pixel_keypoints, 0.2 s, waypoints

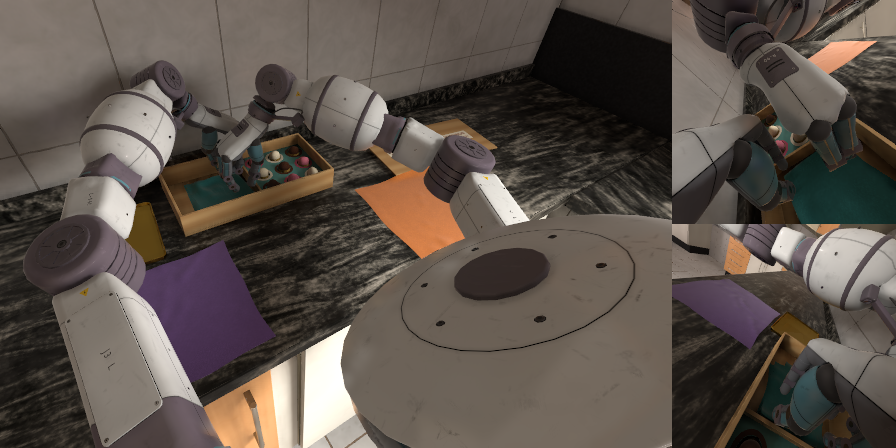R -233 -104 950, -7 72 69, -84 33 -43, 9, tips 21 37 153, 23 79 155, 8 54 93. L -289 -164 1003, -8 71 70, -84 33 -43, 9, tips 21 -38 153, 23 -79 155, 9 -54 93. Base. Camera 662, 7 -72 -70

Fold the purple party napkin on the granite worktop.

R400374498410434497402438500t500500500i500500500m500500500 L385346500387408502394405498t500501500i500500500m500500499 B500500500
